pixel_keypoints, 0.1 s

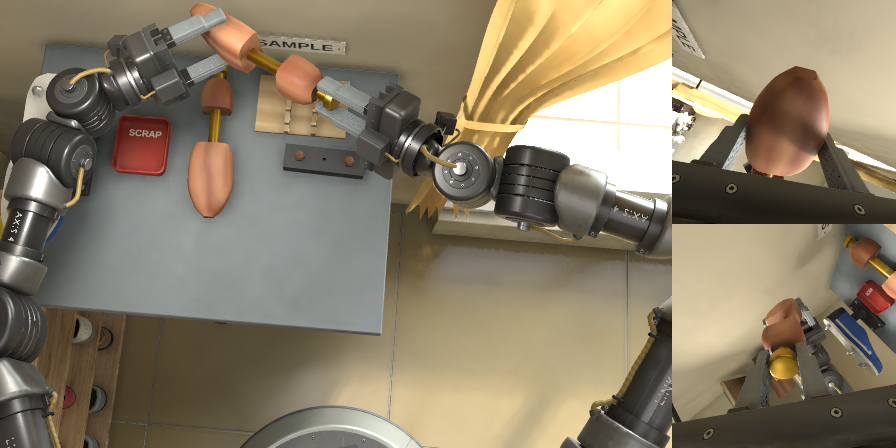R -10 -161 1049, -80 -50 34, -8 64 76, 26. L -152 -252 1110, 89 -44 9, -12 -42 -90, 70. Base. Camera 1286, 1 -23 -97

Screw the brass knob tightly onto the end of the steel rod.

R568376500494300513489322487 L307278500379191503394248495 B500500500
